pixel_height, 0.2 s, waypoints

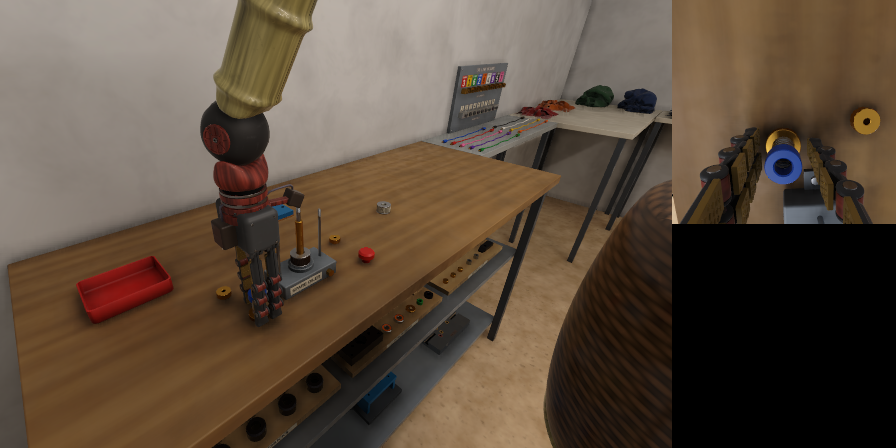R -124 379 416, 0 100 0, -68 0 73, 46. Camera 409, 1 49 87, 100 -1 0

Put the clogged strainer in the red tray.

R255281071500499500500
